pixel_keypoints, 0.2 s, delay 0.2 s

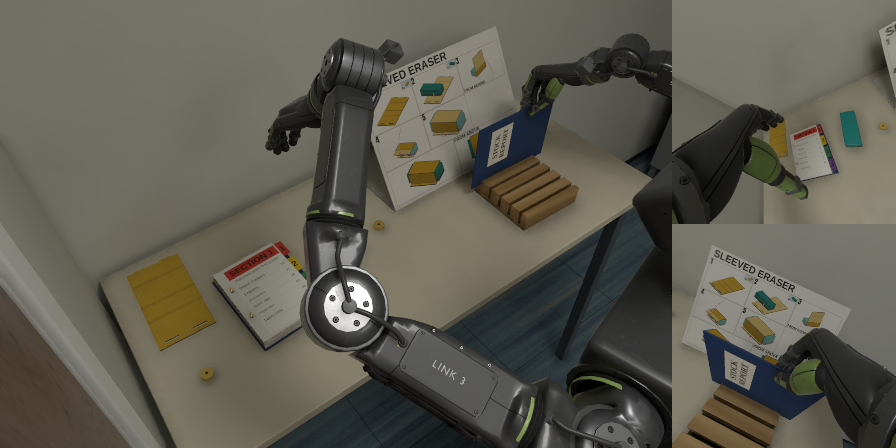R 424 -252 1245, -30 69 66, -58 -68 45, 0, tips 15 41 124, 21 54 126, 4 53 125, -13 51 122, -28 51 109. L -32 -109 901, 7 69 72, 74 45 -51, 96, tips 15 12 123, 21 -106 124, 4 -106 125, -13 -107 122, -28 -104 102. Base. Camera 1748, -7 -69 -72

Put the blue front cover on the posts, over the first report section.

R717230467691310467684302468t503523490i499486494m500496498r501496498l500499500 L471299500 B500500500
